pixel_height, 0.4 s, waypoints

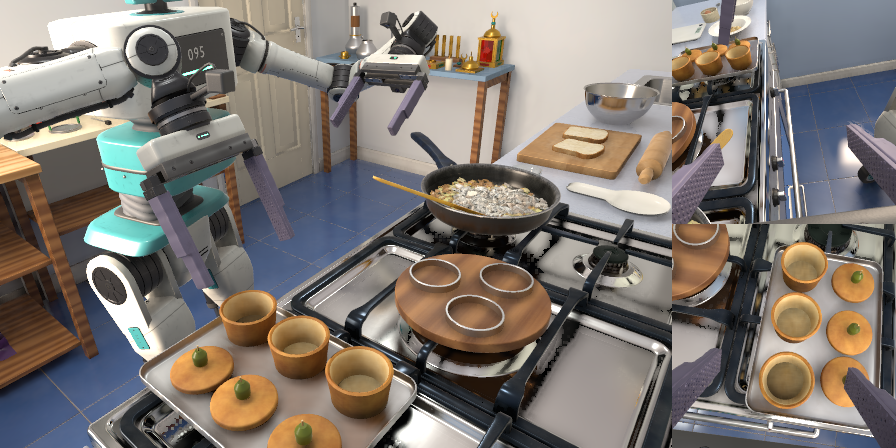R -124 320 532, 37 88 -29, -62 0 -78, 128. L 46 277 943, -49 57 -66, -78 5 62, 128. Base. Camera 493, -1 47 88, 100 3 0

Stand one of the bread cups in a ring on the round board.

R241256172500504500500 L363122216 B500500500
